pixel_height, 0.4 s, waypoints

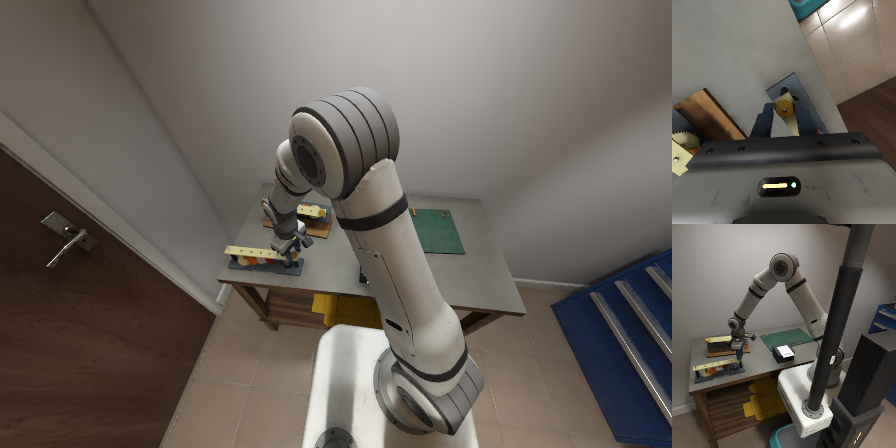R -144 649 402, 1 100 0, -56 0 -83, 31. Base. Head 8 51. Camera 746, 0 77 63, 100 0 0

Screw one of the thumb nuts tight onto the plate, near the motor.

R293252096499412500500 B500500500 E500500
